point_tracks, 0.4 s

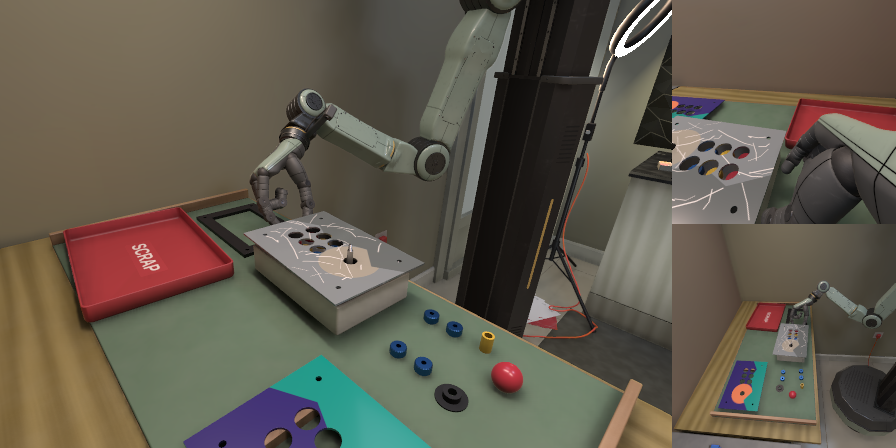R -88 -13 724, 31 95 -9, -82 21 -53, 31, tips 20 22 149, 20 90 150, 8 53 90, -13 48 80. Base. Camera 1166, 3 -91 -41
0: (271.7, 158.3, 0.734)
1: (301.1, 213.6, 0.738)
2: (278.0, 218.9, 0.711)
3: (0.020, 0.022, 0.149)
4: (0.020, 0.090, 0.150)
5: (0.008, 0.053, 0.090)
6: (-0.013, 0.048, 0.080)
base: (0.000, 0.000, 0.000)

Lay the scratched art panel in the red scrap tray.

0: (273.7, 146.8, 0.718)
1: (304.8, 203.5, 0.728)
2: (277.5, 209.5, 0.696)
3: (0.020, 0.016, 0.148)
4: (0.020, 0.096, 0.150)
5: (0.008, 0.052, 0.090)
